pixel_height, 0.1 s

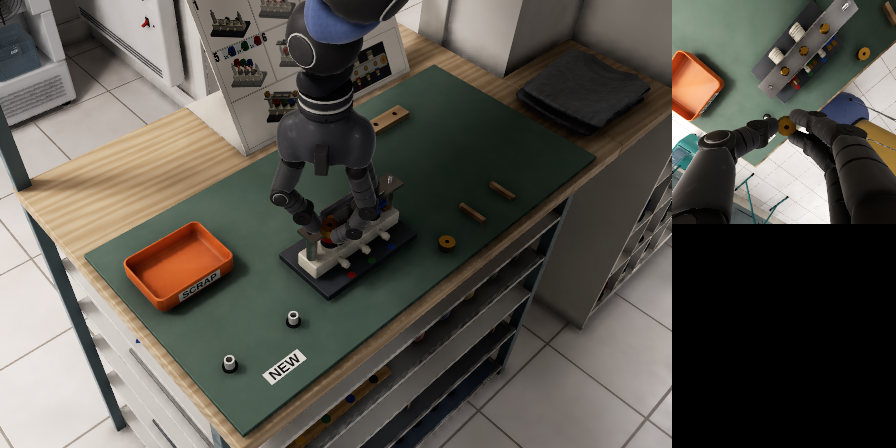R 11 616 596, 4 100 0, 99 -4 -10, 11, tips 0 -18 176, 15 16 178, -15 16 178. Base. Camera 785, 3 72 69, 100 -4 0

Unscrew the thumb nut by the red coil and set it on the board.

R335243153499543499489t500517493i500488495m500485494 B500500500
